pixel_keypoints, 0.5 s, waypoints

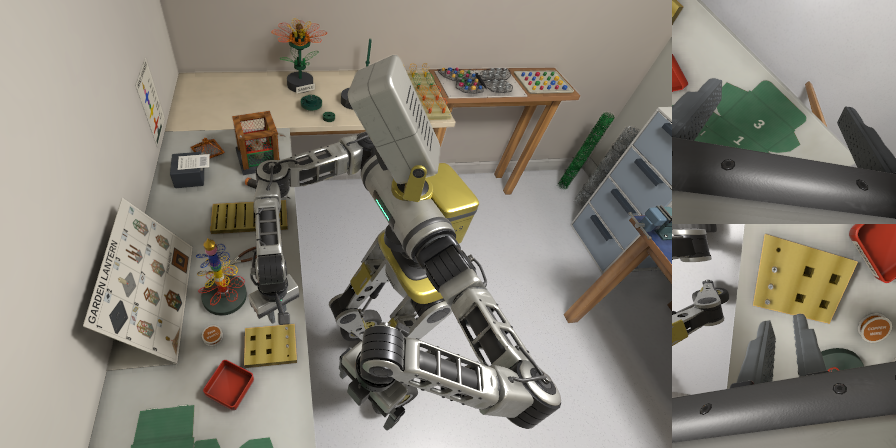R -152 234 1047, -5 65 76, -82 41 -40, 19. L 57 324 764, -6 65 76, 66 60 -46, 110. Base. Camera 1925, 5 -65 -76

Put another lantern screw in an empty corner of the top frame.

R448637574457663567445674568 L538720500 B500500500
